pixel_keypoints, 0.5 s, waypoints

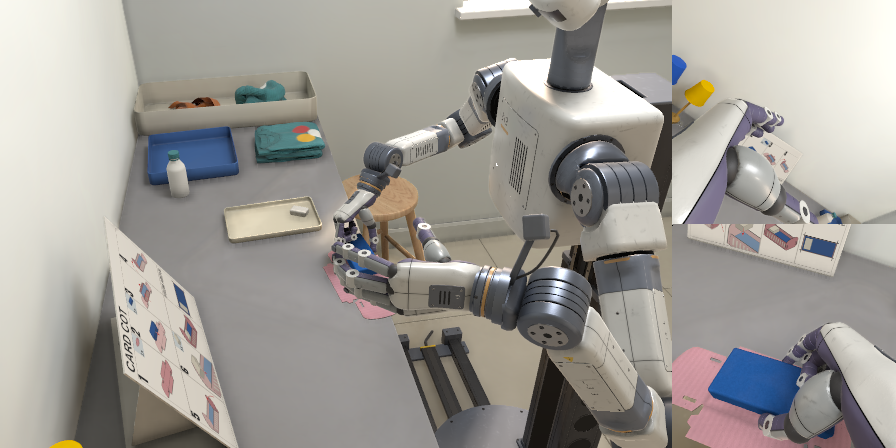R 49 61 1457, 17 98 12, -95 20 -26, 38, tips 15 10 124, 15 82 126, 6 44 71, -10 41 63, -21 39 57. L 57 19 798, -47 -48 75, 88 -29 37, 96, tips 15 12 123, 21 -106 124, 4 -106 125, -13 -107 122, -28 -104 102. Base. Camera 917, -2 -84 -55

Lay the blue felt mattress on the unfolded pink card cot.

R512466501531540500510547501t500502500i500497500m500500500r500500500l500500499 L600600500
